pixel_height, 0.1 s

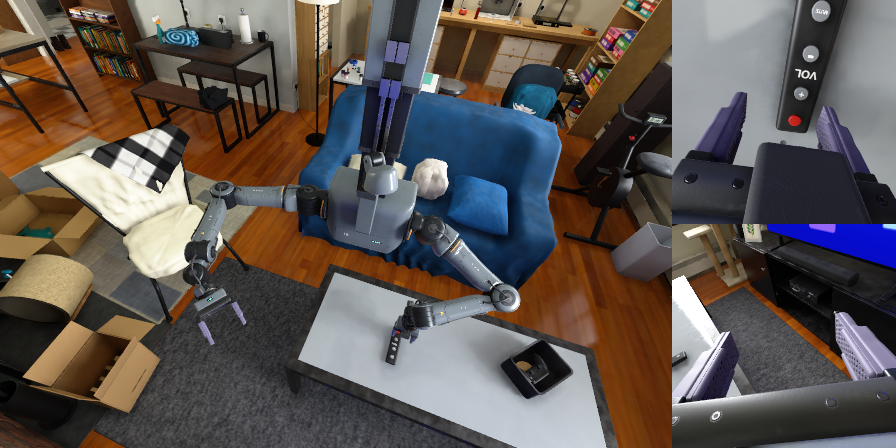R -291 905 362, 59 31 -75, -78 0 -62, 94. L 359 1244 489, 0 100 0, -93 0 38, 70. Base. Camera 1310, 4 74 67, 100 -5 0

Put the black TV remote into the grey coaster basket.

R226329405 L398334062500498500500 B500500500
